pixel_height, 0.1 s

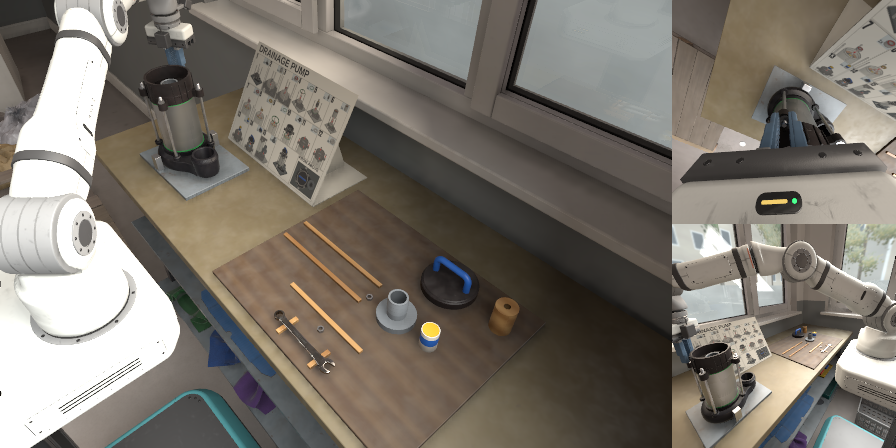R -428 571 1225, 0 100 1, 96 0 -28, 12. Base. Camera 809, 0 68 73, 100 1 0

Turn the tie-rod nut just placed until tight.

R179069237500530501510 B500500500
